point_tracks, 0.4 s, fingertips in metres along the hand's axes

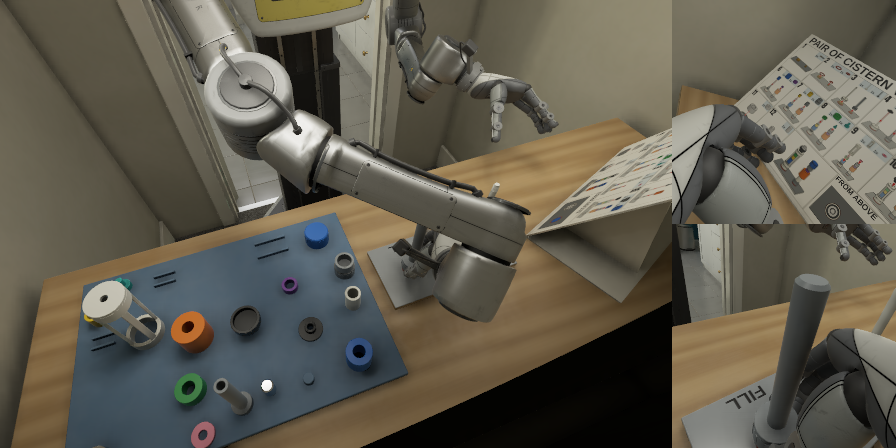R 150 67 651, -30 38 87, 57 -67 49, 32, tips 14 23 134, 26 72 135, 7 71 135, -11 44 67. L 393 -198 728, 25 95 -17, -96 23 -13, 104, tips 9 10 133, 25 -112 135, 6 -113 135, -11 -113 131. Base. Camera 600, -3 -61 -79
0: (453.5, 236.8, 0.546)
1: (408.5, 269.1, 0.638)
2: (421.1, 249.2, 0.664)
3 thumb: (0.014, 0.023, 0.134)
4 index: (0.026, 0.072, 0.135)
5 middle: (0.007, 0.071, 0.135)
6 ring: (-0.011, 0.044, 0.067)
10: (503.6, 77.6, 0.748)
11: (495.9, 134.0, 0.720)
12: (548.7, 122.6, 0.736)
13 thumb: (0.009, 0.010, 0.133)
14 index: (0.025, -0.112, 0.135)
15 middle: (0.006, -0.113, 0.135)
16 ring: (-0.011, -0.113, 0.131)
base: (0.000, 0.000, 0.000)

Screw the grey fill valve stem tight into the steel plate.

0: (439.3, 247.7, 0.535)
1: (405.2, 263.0, 0.647)
2: (422.9, 257.0, 0.653)
3 thumb: (0.015, 0.038, 0.131)
4 index: (0.025, 0.062, 0.133)
5 middle: (0.006, 0.062, 0.132)
6 ring: (-0.011, 0.045, 0.063)
10: (503.4, 77.6, 0.748)
11: (495.7, 134.0, 0.720)
12: (548.5, 122.6, 0.736)
15 middle: (0.007, -0.113, 0.135)
